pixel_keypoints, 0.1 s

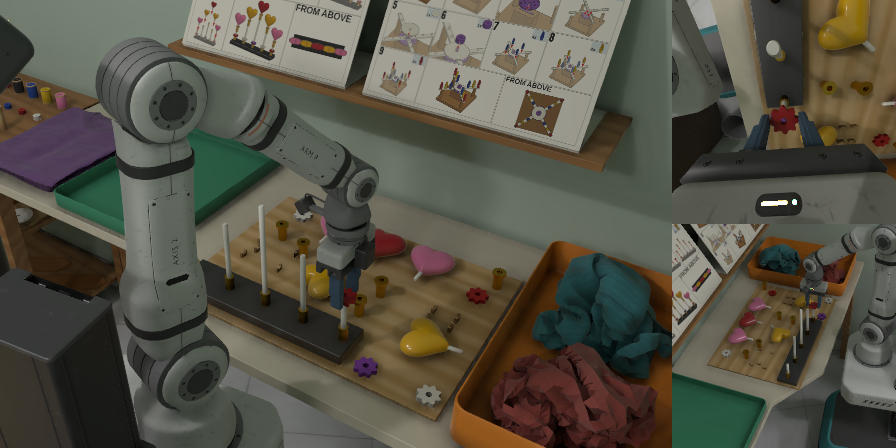R 15 117 1183, -2 82 57, 53 -47 71, 41. Base. Camera 1685, 2 -82 -57

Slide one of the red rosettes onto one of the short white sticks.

R510520503499616506515592500 B500500500
